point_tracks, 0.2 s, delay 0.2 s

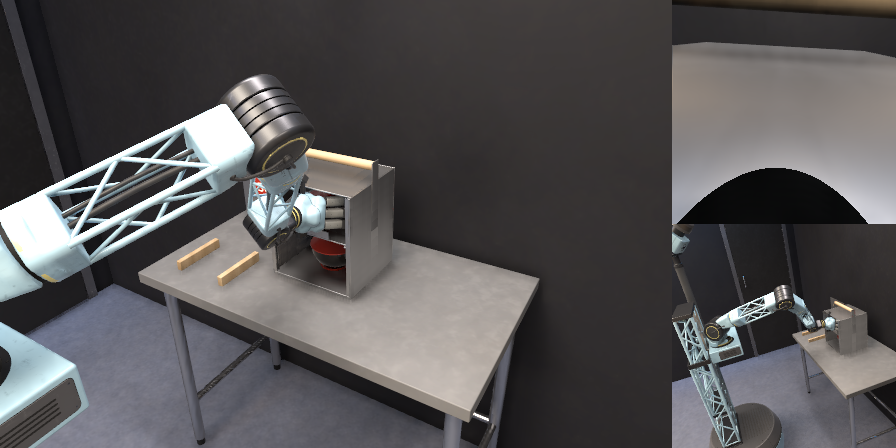R -10 -61 1432, 54 -24 80, 84 24 -49, 122, tips 0 -74 176, 30 57 179, 0 72 177, -30 63 178. Base. Camera 1561, -2 -89 -46
0: (305.4, 210.4, 1.336)
1: (310.0, 195.0, 1.467)
2: (353.8, 206.3, 1.397)
3: (0.000, -0.074, 0.176)
4: (0.030, 0.057, 0.179)
5: (0.000, 0.072, 0.177)
6: (-0.030, 0.063, 0.178)
base: (0.000, 0.000, 0.000)

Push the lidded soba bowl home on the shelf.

0: (305.5, 210.8, 1.337)
1: (308.9, 195.1, 1.470)
2: (355.1, 207.1, 1.396)
3: (0.000, -0.079, 0.176)
4: (0.030, 0.063, 0.179)
5: (0.000, 0.077, 0.177)
6: (-0.030, 0.067, 0.178)
